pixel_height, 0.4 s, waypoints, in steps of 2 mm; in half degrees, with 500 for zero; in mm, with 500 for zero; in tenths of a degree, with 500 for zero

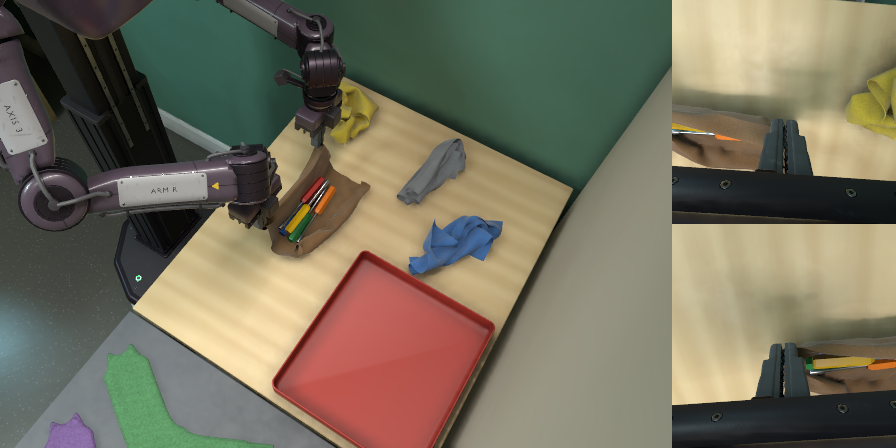R -135 1072 597, -1 100 1, 53 0 85, 2. L -19 1051 789, -4 100 -5, 53 7 85, 2. Base. Camera 1957, 2 88 48, 100 -2 0

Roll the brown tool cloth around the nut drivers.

R263222444503500505498 L322142454504500506498 B500500500
